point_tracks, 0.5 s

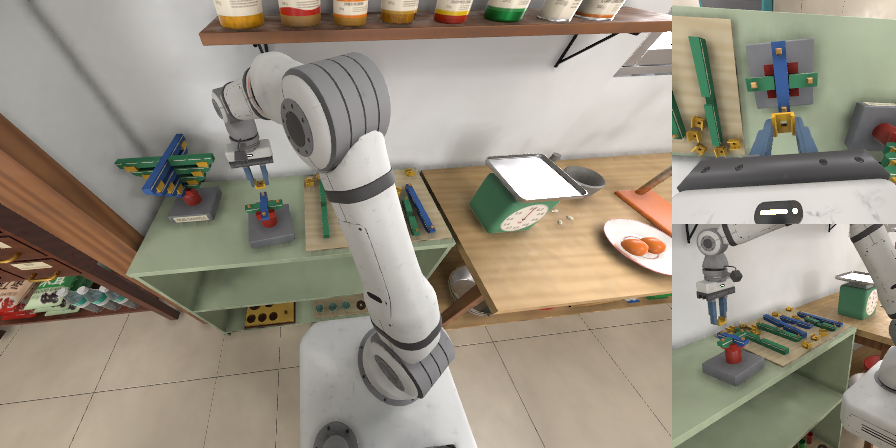R -230 -128 674, -1 62 79, -97 19 -15, 29. Base. Camera 610, 0 -62 -78
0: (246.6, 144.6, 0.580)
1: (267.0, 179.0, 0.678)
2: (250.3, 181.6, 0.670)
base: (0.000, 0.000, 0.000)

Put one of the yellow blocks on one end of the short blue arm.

0: (248.2, 151.6, 0.587)
1: (263.5, 185.3, 0.683)
2: (256.4, 186.5, 0.680)
